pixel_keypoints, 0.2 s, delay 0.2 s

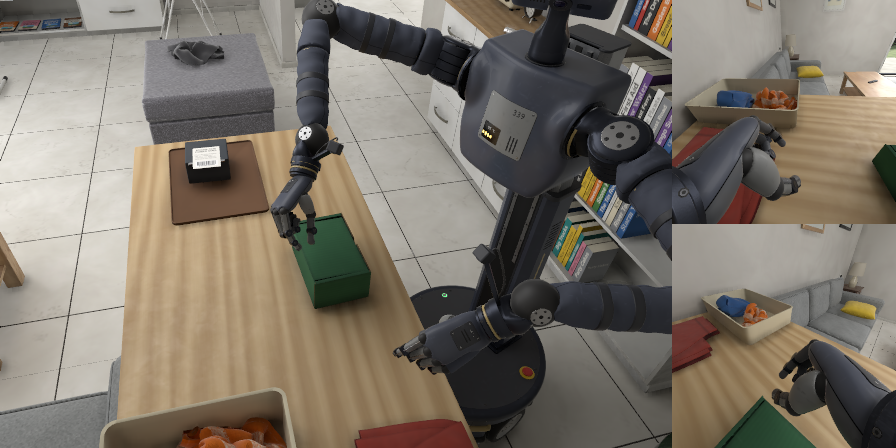R -68 37 1085, 29 94 18, -77 34 -54, 8, tips 15 30 124, 16 63 126, 6 43 74, -10 40 66, -22 39 60. L 133 208 902, -44 33 83, 77 -33 54, 32, tips 16 -14 124, 15 -80 125, 6 -44 74, -9 -40 66, -22 -39 59. Base. Camera 927, 3 -74 -67

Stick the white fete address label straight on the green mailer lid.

R450443500478517508456532492t500478502i502525502m499511529r500500500l500500500 L618661500586665501563688498t500500500i500501500m500500500r500500500l500500500 B500500500
